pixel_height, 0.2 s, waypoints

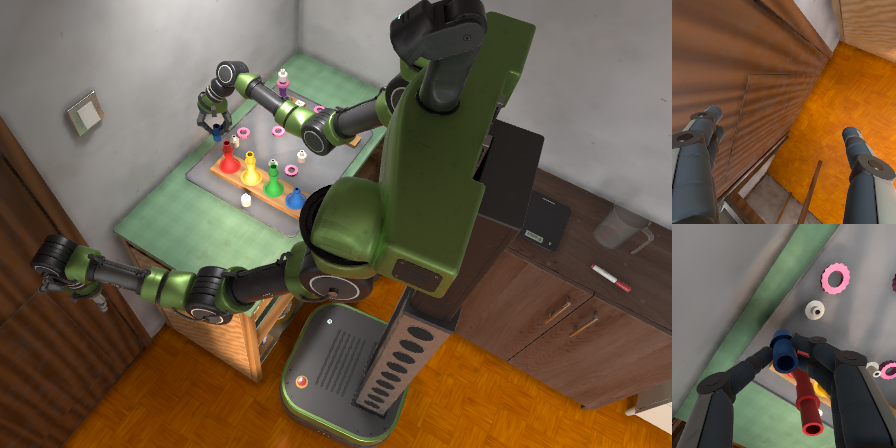R -283 1205 1119, -1 100 0, 97 1 23, 17, tips 0 -19 146, 12 16 146, -12 15 147. L -551 1180 498, -47 88 9, 86 48 -17, 126, tips 0 75 145, 12 -74 147, -12 -74 147. Base. Camera 1325, 8 84 54, 100 -9 0

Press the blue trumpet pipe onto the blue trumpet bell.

R220120180500494500484t500504498i500496499m500497499 L074296145500500499500 B500500500
